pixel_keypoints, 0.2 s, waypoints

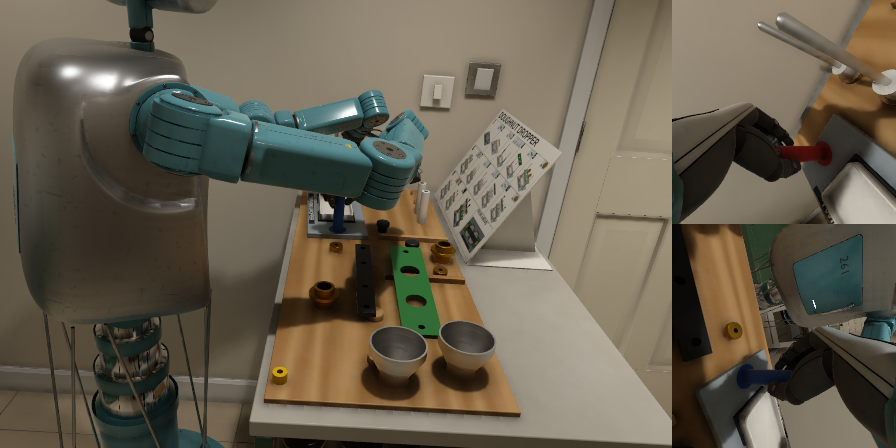R 10 -52 1187, -22 61 76, -93 9 -35, 19, tips 16 29 124, 21 62 125, 4 63 126. L 0 -158 1420, -51 78 35, 1 41 -91, 20, tips 15 -27 124, 22 -62 126, 4 -62 125. Base. Camera 532, 7 -91 -41

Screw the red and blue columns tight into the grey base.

R513409498508464497498464503t500511497i499494498m500495498 L522355497499414505499409495t501490498i499508498m500503499 B500500500
